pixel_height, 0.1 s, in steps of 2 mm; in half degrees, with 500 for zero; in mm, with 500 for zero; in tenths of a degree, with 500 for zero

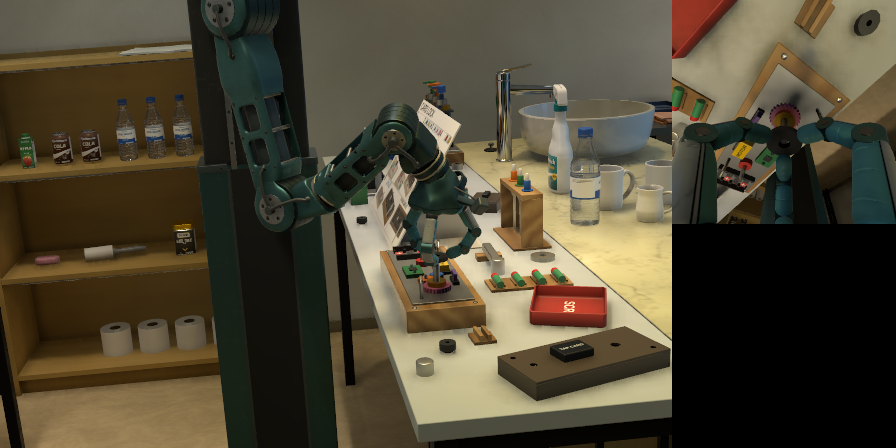R 139 456 1415, -5 99 10, -98 -3 -17, 33, tips 0 -24 136, 22 12 135, -22 13 136. Base. Camera 1373, -2 26 97, 100 7 0

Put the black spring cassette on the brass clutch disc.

R436262456500500500485t500506497i496493496m504493496 B500500500
